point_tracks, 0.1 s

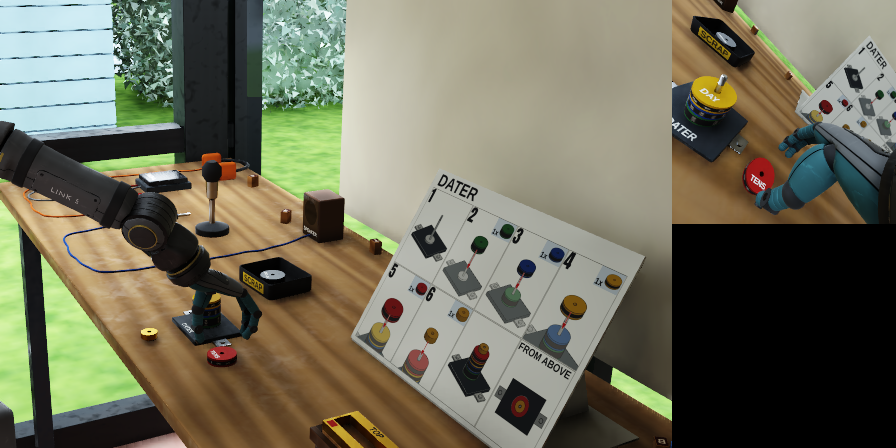R -167 161 1391, -4 94 33, 93 -9 36, 55, tips 13 5 105, 20 73 105, 6 73 105. Base. Camera 1459, 4 -94 -33
0: (222.0, 256.1, 1.352)
1: (197.1, 335.3, 1.377)
2: (246.7, 328.7, 1.405)
3: (0.013, 0.005, 0.105)
4: (0.020, 0.073, 0.105)
5: (0.006, 0.073, 0.105)
base: (0.000, 0.000, 0.000)

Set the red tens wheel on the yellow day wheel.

0: (221.5, 259.0, 1.354)
1: (196.8, 338.1, 1.380)
2: (246.3, 331.4, 1.407)
5: (0.005, 0.073, 0.105)
